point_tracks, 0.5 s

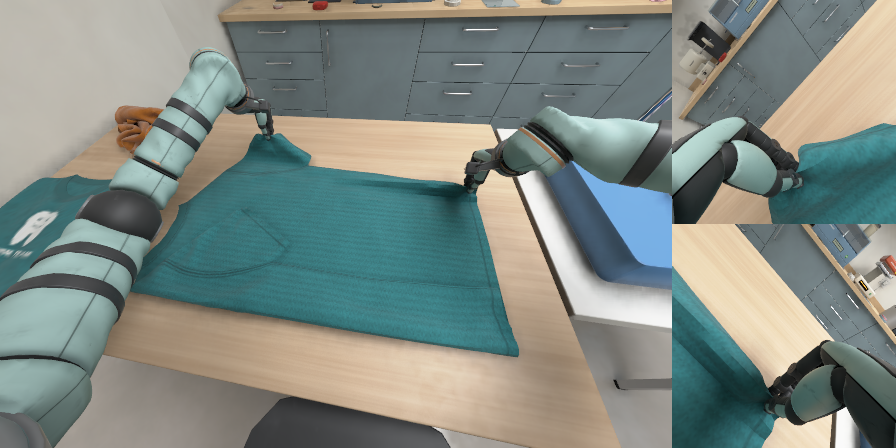R 300 -87 508, 5 59 81, 16 -80 57, 0, tips 13 29 105, 18 40 105, 4 43 105. L -179 -240 603, 5 58 81, -16 81 -56, 0, tips 13 -30 105, 18 -41 105, 5 -40 105. Base. Head 9 36. Camera 405, -5 -58 -81
0: (497.1, 136.2, 0.410)
1: (469.5, 187.3, 0.502)
2: (467.9, 181.0, 0.513)
3: (0.013, 0.029, 0.105)
4: (0.018, 0.040, 0.105)
5: (0.004, 0.043, 0.105)
10: (252.1, 84.5, 0.506)
11: (266.7, 135.2, 0.598)
12: (269.1, 130.8, 0.609)
13: (0.013, -0.030, 0.105)
14: (0.018, -0.041, 0.105)
15: (0.005, -0.040, 0.105)
base: (0.000, 0.000, 0.000)
head: (0.165, 0.636)

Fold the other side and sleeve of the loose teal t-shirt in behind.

0: (504.0, 133.3, 0.389)
1: (474.0, 187.3, 0.481)
2: (472.2, 180.6, 0.492)
3: (0.017, 0.061, 0.088)
4: (0.015, 0.021, 0.094)
5: (0.004, 0.032, 0.099)
10: (235.3, 69.0, 0.442)
11: (254.4, 128.5, 0.534)
12: (257.4, 123.8, 0.545)
13: (0.016, -0.064, 0.088)
14: (0.015, -0.020, 0.093)
15: (0.005, -0.030, 0.099)
